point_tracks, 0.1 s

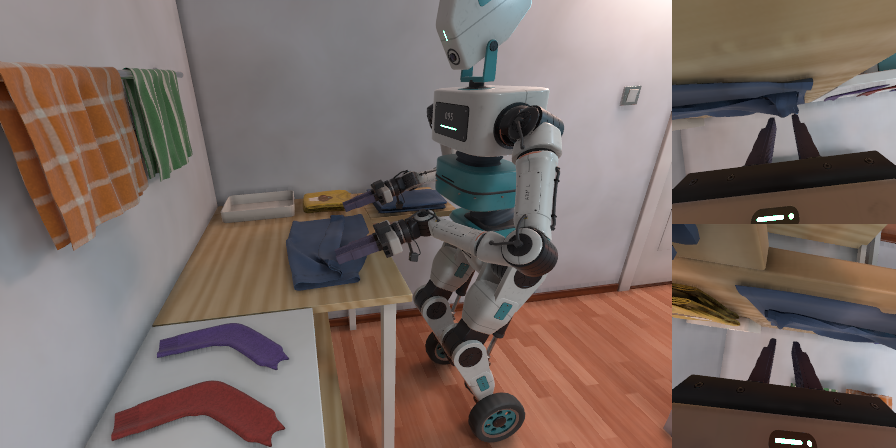R 42 -68 1331, -93 37 3, 12 39 -91, 30. L 13 90 994, -93 36 6, 9 39 -92, 30. Base. Camera 1322, -6 -92 -40
0: (375.3, 193.5, 1.328)
1: (345.0, 203.0, 1.354)
2: (347.0, 207.4, 1.309)
10: (379.0, 239.6, 0.987)
11: (340.4, 258.8, 0.971)
12: (338.6, 250.5, 1.017)
base: (0.000, 0.000, 0.000)

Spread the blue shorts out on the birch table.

0: (381.4, 191.9, 1.325)
1: (351.1, 202.0, 1.352)
2: (353.3, 206.3, 1.307)
10: (387.2, 237.4, 0.985)
11: (349.0, 257.2, 0.970)
12: (346.7, 249.0, 1.016)
